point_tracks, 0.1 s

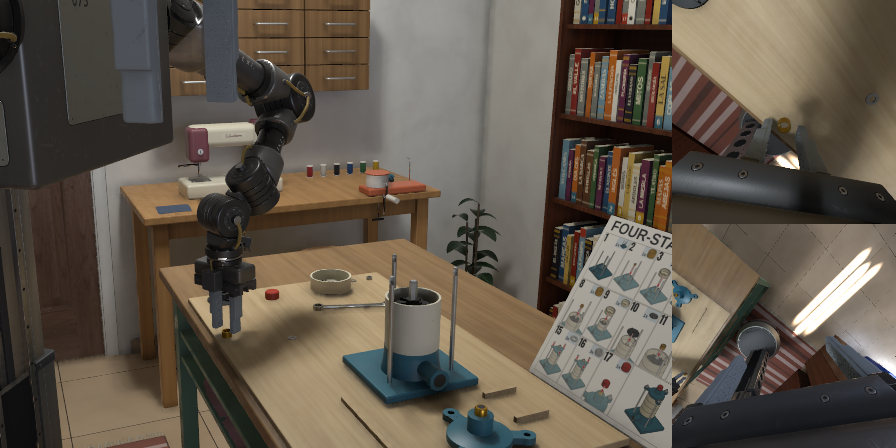R -94 -83 472, 0 97 26, -22 25 -94, 110. L -204 185 1395, -1 97 26, 83 15 -53, 33. Base. Camera 579, 0 -97 -26
0: (176.0, -115.7, 0.441)
1: (222.9, 83.0, 0.533)
2: (137.3, 101.1, 0.410)
10: (223.5, 261.1, 1.364)
11: (236.2, 325.8, 1.381)
12: (214.7, 319.4, 1.409)
base: (0.000, 0.000, 0.000)

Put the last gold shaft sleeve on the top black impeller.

0: (175.6, -115.1, 0.441)
1: (222.7, 83.4, 0.533)
2: (137.1, 101.6, 0.411)
10: (223.7, 265.6, 1.366)
11: (236.5, 330.1, 1.383)
12: (215.0, 323.8, 1.411)
